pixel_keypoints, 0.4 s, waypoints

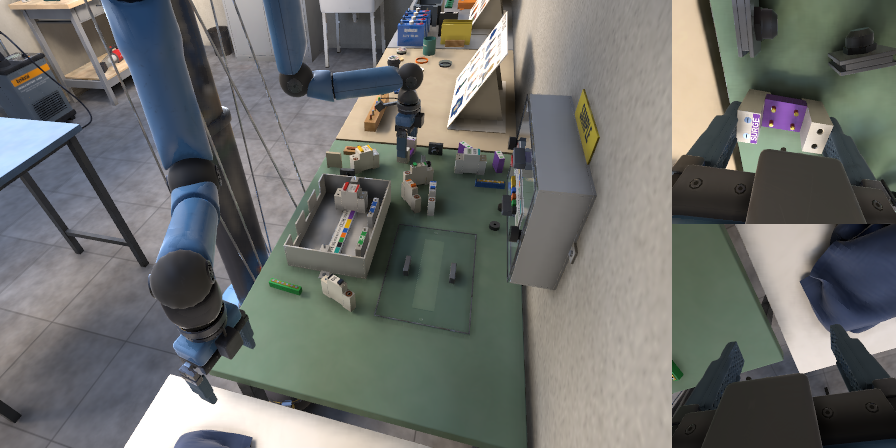R -178 235 669, 8 74 67, -45 63 -64, 94. L 226 -248 1290, 8 74 67, -46 62 -63, 84. Base. Camera 738, -8 -74 -67

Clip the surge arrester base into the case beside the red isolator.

R370649500 L570302458562369463574347458
